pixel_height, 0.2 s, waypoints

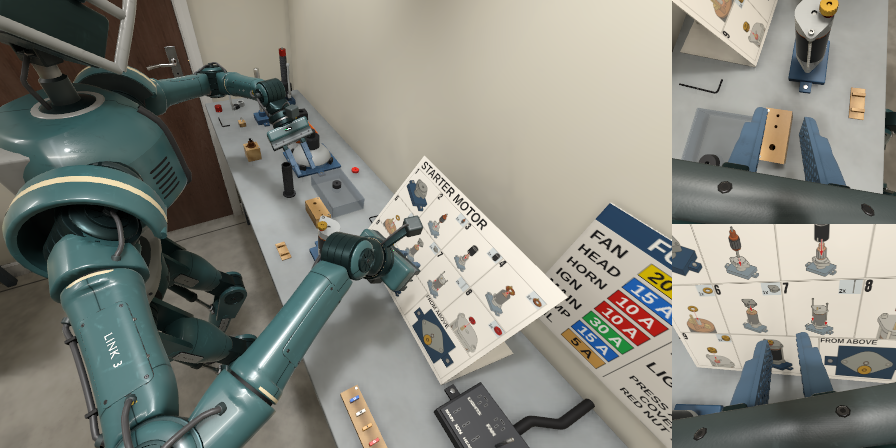R 157 476 366, 62 64 45, 58 1 -81, 24. L -70 482 682, 43 76 -49, -88 23 -41, 31. Base. Camera 673, 2 71 70, 100 -3 0

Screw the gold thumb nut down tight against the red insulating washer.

R407260198500500500500 L301157195480468499500 B500500500
